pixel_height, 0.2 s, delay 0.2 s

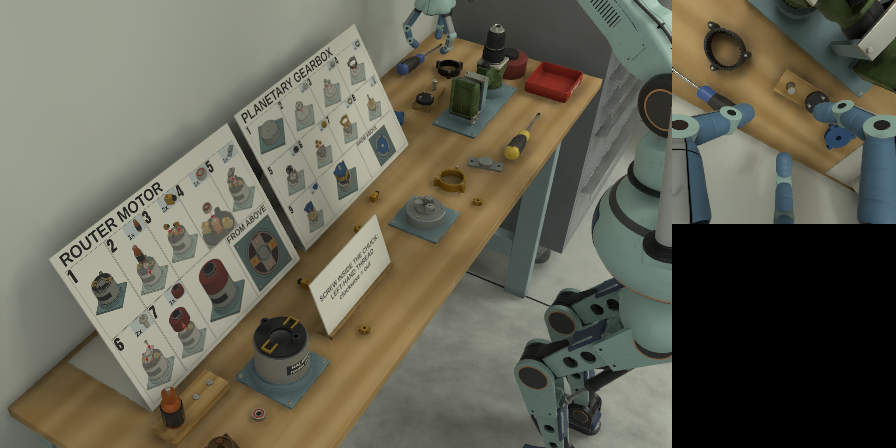R 231 951 1752, 2 100 -1, -44 0 -90, 64, tips 0 -40 142, 35 20 143, -34 20 142. Base. Camera 1086, 0 66 75, 100 0 0

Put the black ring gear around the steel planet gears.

R446034113501498501501i500500500m500500500 B500500500
